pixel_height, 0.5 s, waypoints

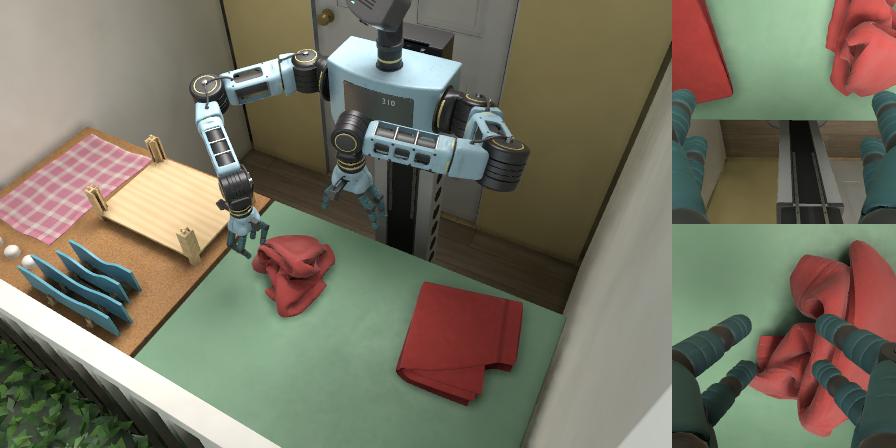R -300 1139 972, 0 100 -1, 59 1 81, 41, tips 19 -29 131, 19 29 131, -19 29 131, -19 -29 131. L -11 911 874, 0 100 0, -86 0 51, 112, tips 19 66 131, 19 -66 131, -19 -66 131, -19 66 131. Base. Camera 1282, -4 74 67, 100 6 0

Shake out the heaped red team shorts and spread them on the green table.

R249241123500550499501t500500500i500500500m500500500r500500500 L353208371500500500500 B500500500
